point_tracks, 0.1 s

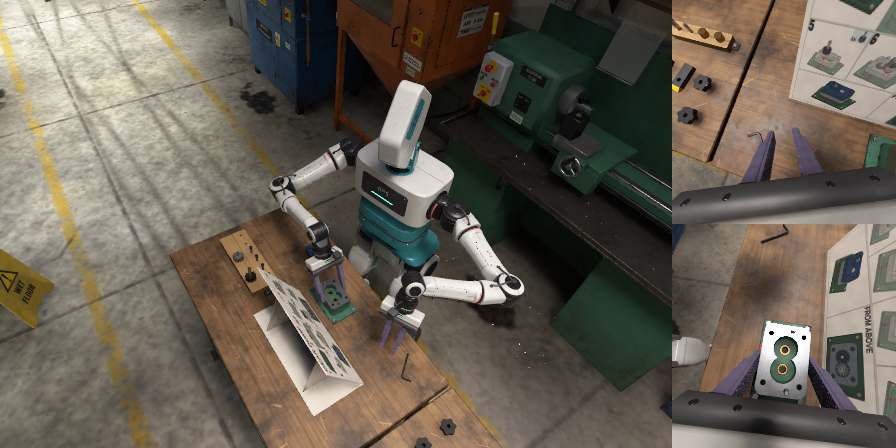R -13 251 1621, 19 87 46, -84 39 -39, 82. L 169 391 1418, -21 84 50, -86 -41 32, 32. Base. Camera 2310, 4 -66 -75
0: (325.0, 264.6, 1.565)
1: (343.0, 285.4, 1.641)
2: (319.7, 297.9, 1.601)
10: (398.5, 317.7, 1.357)
11: (380.7, 341.1, 1.426)
12: (395.1, 349.1, 1.409)
base: (0.000, 0.000, 0.000)

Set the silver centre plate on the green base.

0: (325.3, 264.7, 1.566)
1: (344.8, 284.6, 1.645)
2: (318.3, 298.9, 1.600)
10: (398.4, 317.7, 1.357)
11: (380.6, 341.0, 1.426)
12: (395.1, 349.1, 1.410)
